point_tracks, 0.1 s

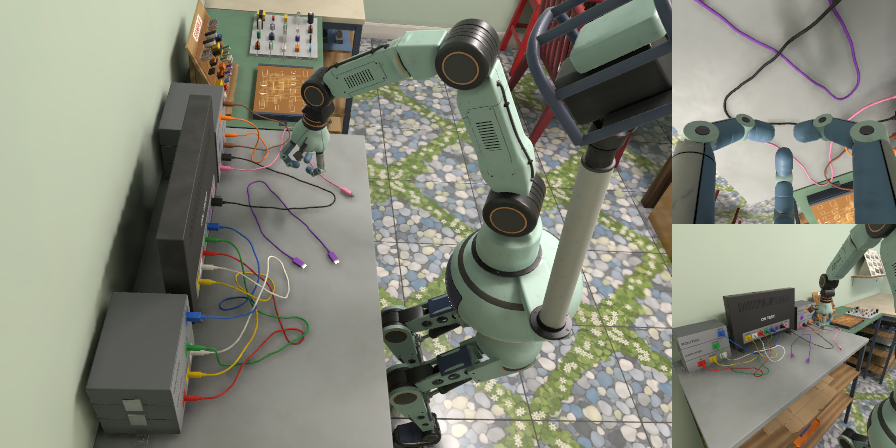R -82 -145 1524, -20 62 76, -65 -66 38, 22, tips 0 -19 133, 17 9 133, -17 10 133. Base. Camera 1123, 9 -68 -73
0: (310.9, 130.8, 1.434)
1: (308.0, 171.1, 1.516)
2: (297.6, 160.7, 1.532)
3: (0.000, -0.019, 0.133)
4: (0.017, 0.009, 0.133)
5: (-0.017, 0.010, 0.133)
base: (0.000, 0.000, 0.000)

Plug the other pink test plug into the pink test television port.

0: (314.7, 126.3, 1.460)
1: (317.9, 168.4, 1.536)
2: (307.3, 159.9, 1.556)
4: (0.017, 0.010, 0.132)
5: (-0.017, 0.010, 0.132)
